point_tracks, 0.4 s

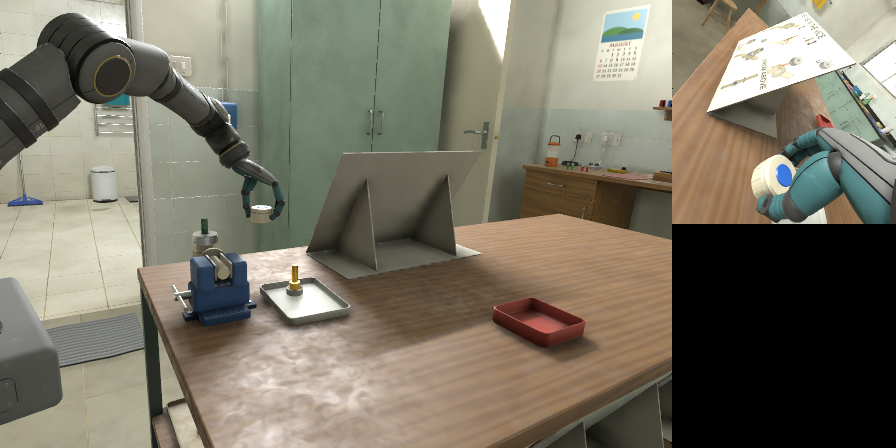R -154 -23 926, -5 97 24, 100 6 -3, 37, tips 13 13 105, 20 63 106, 5 62 105. Base. Camera 350, 4 -97 -25
0: (261.7, 154.1, 0.897)
1: (247.3, 211.2, 0.927)
2: (274.6, 212.9, 0.926)
3: (0.013, 0.013, 0.105)
4: (0.020, 0.063, 0.106)
5: (0.005, 0.062, 0.105)
base: (0.000, 0.000, 0.000)

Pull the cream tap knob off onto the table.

0: (265.2, 199.5, 0.931)
1: (255.9, 252.9, 0.965)
2: (274.3, 255.1, 0.956)
3: (0.014, 0.030, 0.102)
4: (0.019, 0.054, 0.104)
5: (0.005, 0.054, 0.103)
